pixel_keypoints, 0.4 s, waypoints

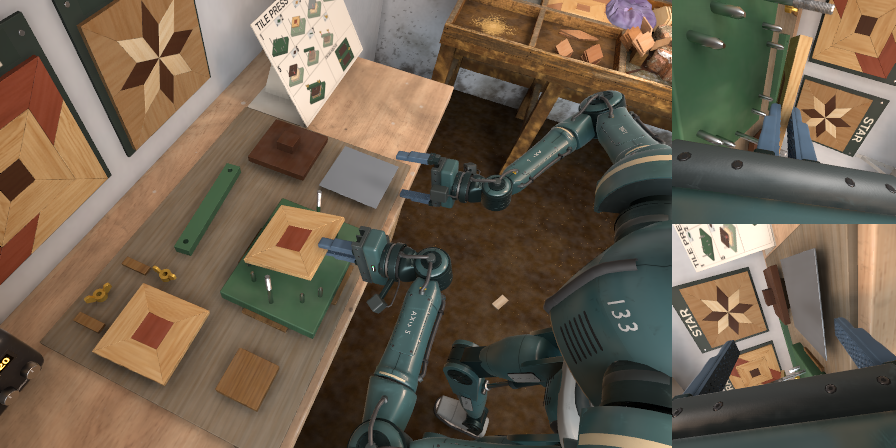R 159 -113 1012, -88 -22 41, 18 65 74, 110. L -17 44 833, -89 -17 43, -23 -66 -72, 10. Base. Camera 848, 6 -57 -82

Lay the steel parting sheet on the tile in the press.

R609441511558395510561455510 L549556512490533515493543506 B500500500
